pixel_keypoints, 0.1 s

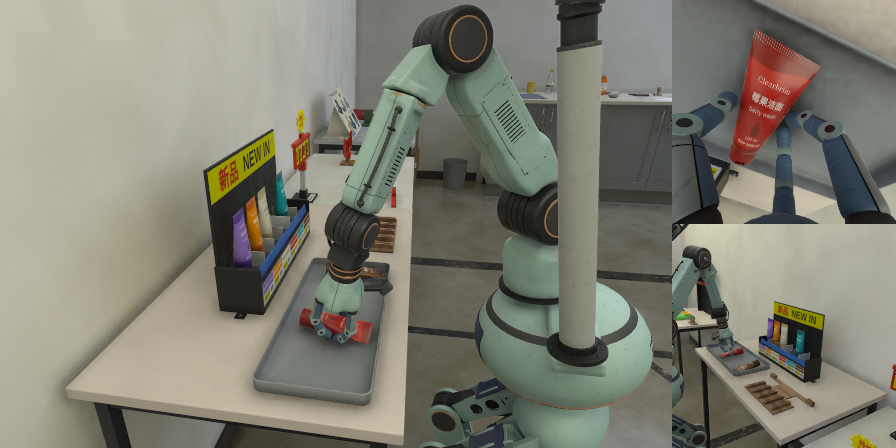R -6 219 878, -14 85 51, -33 45 -83, 42, tips 0 -65 146, 11 4 147, -8 5 146. Base. Camera 567, -1 -92 -39

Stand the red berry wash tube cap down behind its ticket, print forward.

R505593501501645504490678498t500499500i500500500m500500500 B500500500
